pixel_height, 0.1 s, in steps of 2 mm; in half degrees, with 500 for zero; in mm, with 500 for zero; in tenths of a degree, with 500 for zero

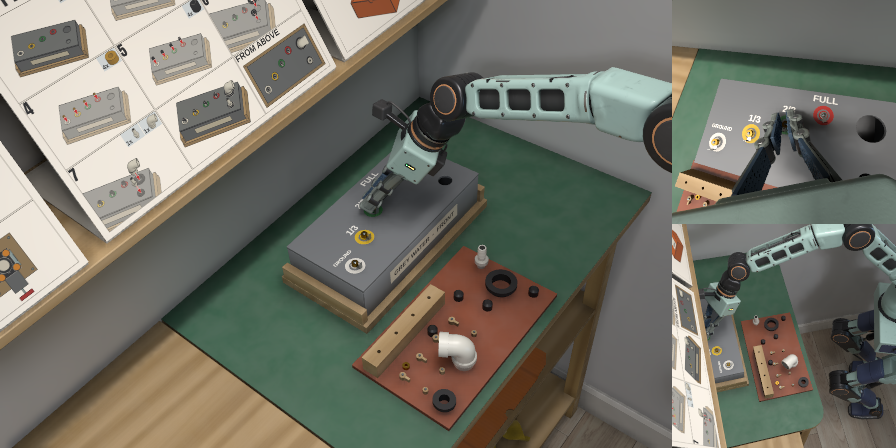R -28 949 980, -51 84 15, 27 -1 96, 11. Base. Camera 1871, -7 71 70, 100 10 0

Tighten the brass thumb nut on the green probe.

R371198460499543499489 B500500500
